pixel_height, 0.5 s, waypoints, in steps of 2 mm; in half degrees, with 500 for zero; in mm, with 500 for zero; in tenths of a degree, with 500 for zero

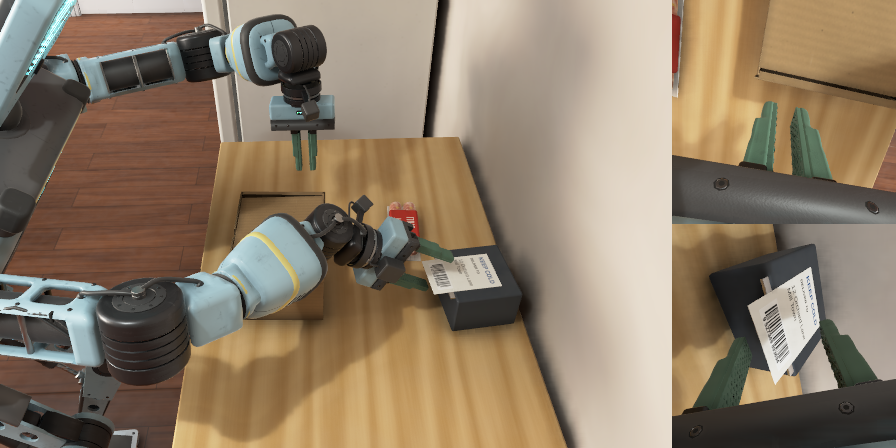R 161 732 720, 85 50 14, 50 -86 7, 60. L -52 675 938, 3 99 -16, -100 4 1, 14. Base. Camera 1623, 0 66 75, 100 0 0

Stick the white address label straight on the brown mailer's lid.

R432269445500500500460 L305162474 B500500500
